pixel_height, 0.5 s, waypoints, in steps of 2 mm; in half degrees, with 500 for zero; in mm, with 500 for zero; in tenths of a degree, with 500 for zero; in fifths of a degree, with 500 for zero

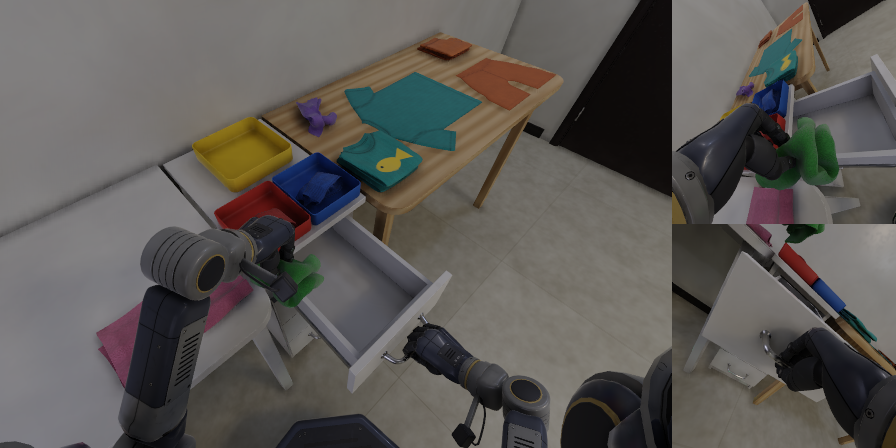R 169 728 210, -25 93 28, -63 -38 68, 0, tips 16 47 122, 21 54 125, 4 47 123, -12 55 121, -28 63 109. L -93 491 302, 5 99 11, -41 12 -90, 12, tips 12 -22 124, 21 -49 125, 6 -49 127, -12 -47 122, -28 -49 109. Base. Head -6 52. Camera 1370, 0 78 62, 100 0 0

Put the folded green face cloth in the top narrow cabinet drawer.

R411353322500500500501t506527485i498479490m501494496r500498499l502498500 L312251433503466500488t507460485i498520490m499512494r500504498l500500500 B500500500
